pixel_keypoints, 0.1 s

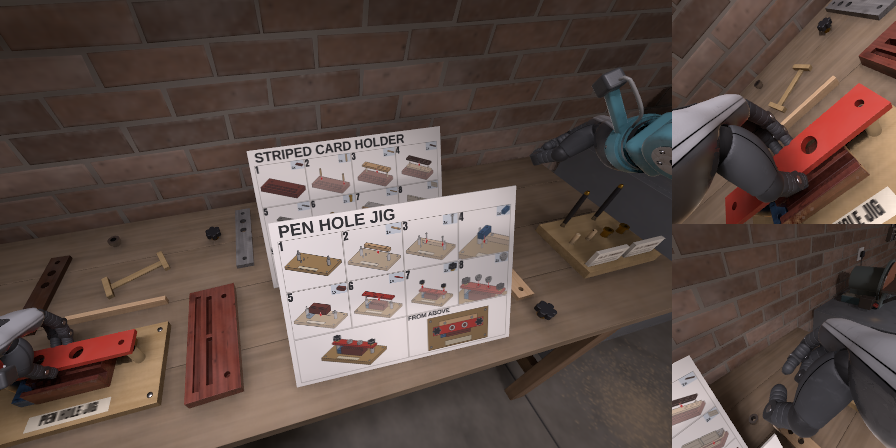R 332 -117 497, -45 12 88, 77 -45 46, 7, tips 17 31 107, 18 63 108, 6 43 74. L -451 212 483, 1 72 69, 26 67 -70, 33, tips 15 -23 124, 22 -71 125, 4 -71 125. Base. Head 0 45. Camera 1441, 0 -71 -70

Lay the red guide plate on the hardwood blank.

R794348500693399498703388502t500500500i500500500m500500500 L163640503217713514226679492t504459482i498528490m500515494 B500500500
